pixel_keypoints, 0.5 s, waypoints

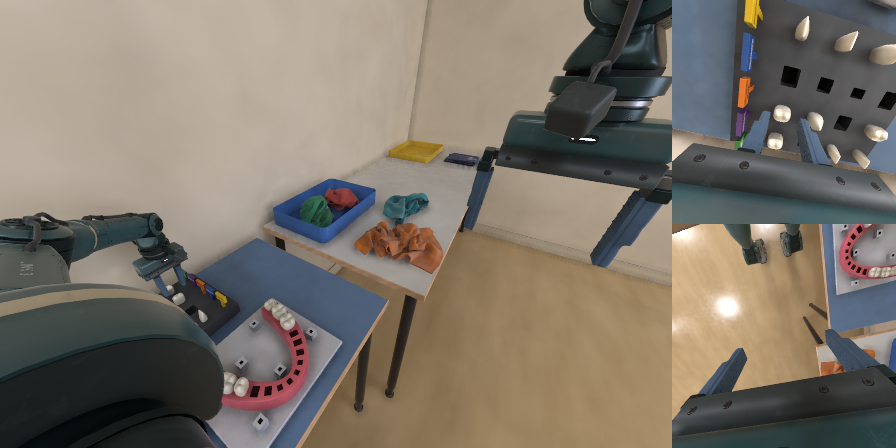R 219 10 275, 0 85 52, -82 -30 49, 110. L -478 183 723, 1 86 51, -53 44 -72, 39. Base. Camera 645, 0 -85 -52

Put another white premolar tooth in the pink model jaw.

R749340499 L321541508327598508347580508 B500500500
